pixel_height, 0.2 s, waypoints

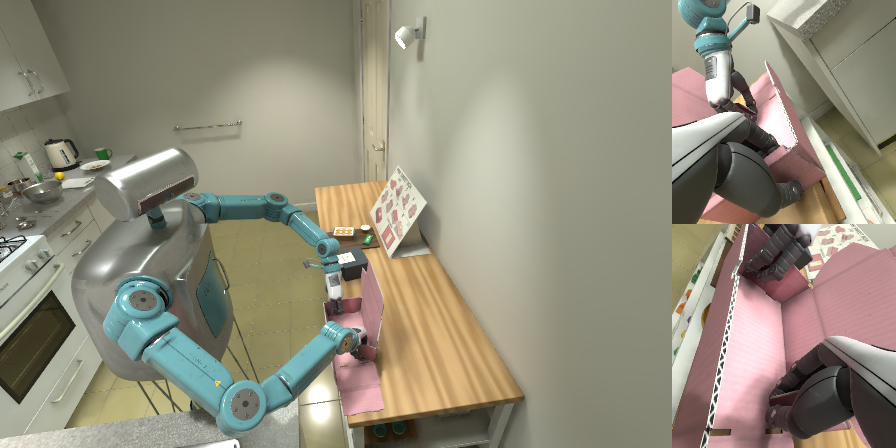R 23 893 674, 18 98 -5, 43 -3 90, 3, tips 14 36 124, 20 53 124, 9 55 125. L -58 880 859, 0 100 0, -27 0 96, 6, tips 15 -38 122, 21 -57 124, 4 -60 124. Base. Camera 911, -3 52 85, 100 6 0

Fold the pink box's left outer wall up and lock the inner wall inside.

R359354015500500501522t502488500i501515501m497509500 L334308032500499500494t505467481i498524489m500512495 B500500500
